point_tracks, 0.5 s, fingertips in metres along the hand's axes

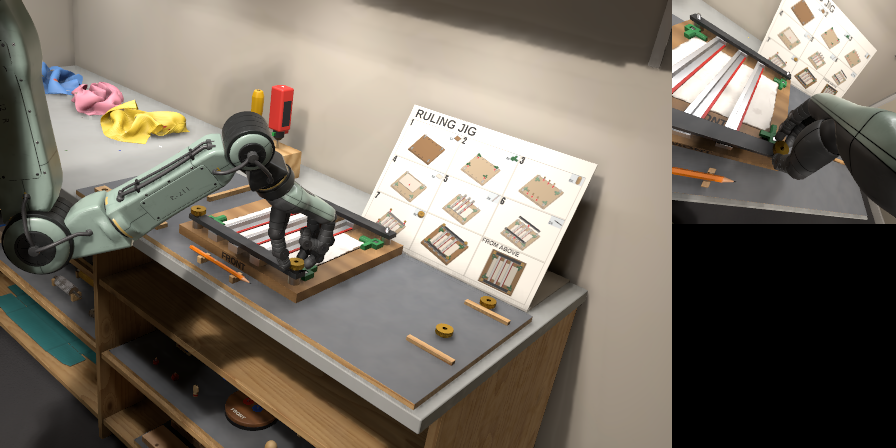R -70 60 1198, -13 90 42, 82 -13 55, 21, tips 19 36 148, 31 76 150, 8 77 149, -13 48 73. Base. Camera 1406, 12 -90 -42
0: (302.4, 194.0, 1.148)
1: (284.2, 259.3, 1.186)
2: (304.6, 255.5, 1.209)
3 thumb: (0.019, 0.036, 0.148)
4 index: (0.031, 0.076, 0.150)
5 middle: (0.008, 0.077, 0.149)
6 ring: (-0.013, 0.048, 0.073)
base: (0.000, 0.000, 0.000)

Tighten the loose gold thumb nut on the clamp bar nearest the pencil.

0: (302.4, 193.8, 1.149)
1: (287.3, 255.6, 1.200)
2: (302.1, 258.3, 1.198)
3 thumb: (0.021, 0.046, 0.145)
4 index: (0.030, 0.071, 0.148)
5 middle: (0.008, 0.071, 0.147)
6 ring: (-0.013, 0.050, 0.068)
